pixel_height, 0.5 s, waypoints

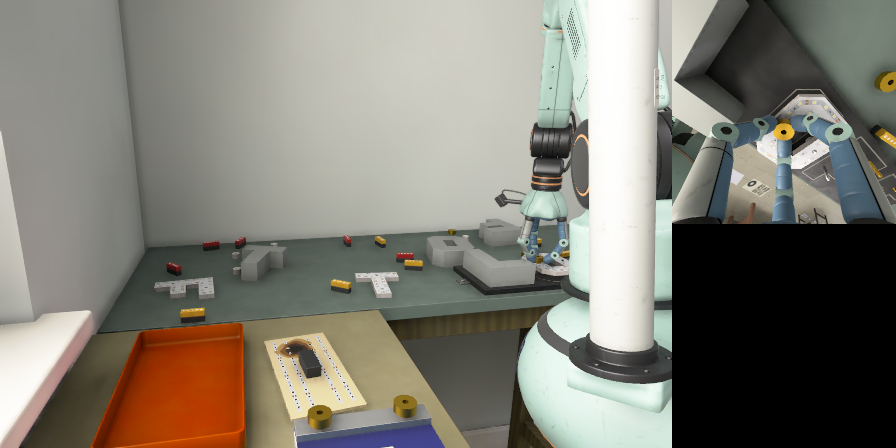R 445 332 993, 0 100 0, 90 0 45, 19, tips 0 -18 146, 15 8 146, -15 9 146. Base. Camera 381, 0 25 97, 100 0 0

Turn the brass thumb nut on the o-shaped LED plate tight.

R537255050500637500485t500509496i486493492m512493493 B500500500
